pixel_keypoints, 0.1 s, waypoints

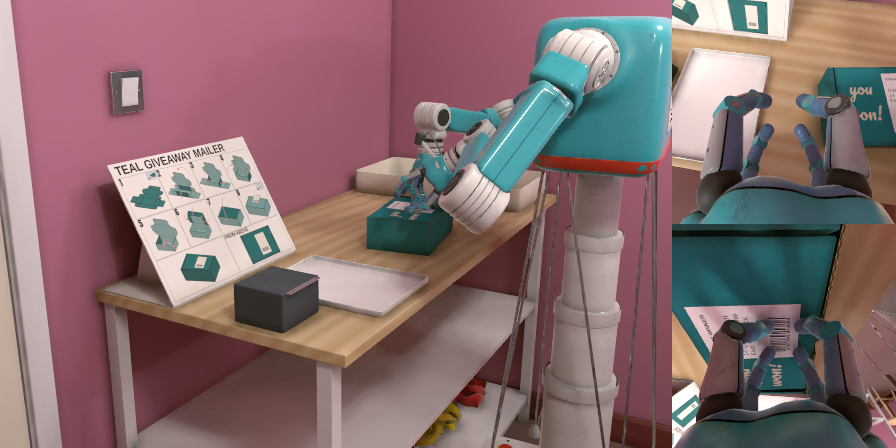R 231 -54 1825, -1 97 23, 39 22 -89, 35, tips 0 -24 123, 24 0 123, 0 24 123, -24 0 123. L 155 -55 1600, -71 54 45, -15 -74 65, 40, tips 0 27 123, 27 0 123, 0 -26 123, -27 0 123. Base. Camera 535, 0 -96 -27

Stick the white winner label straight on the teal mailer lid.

R593399501584467502597475499t500500500i500500500m500501500r499500501 L613415501566446502573478499t500500500i500500500m500500500r500500500 B500500500
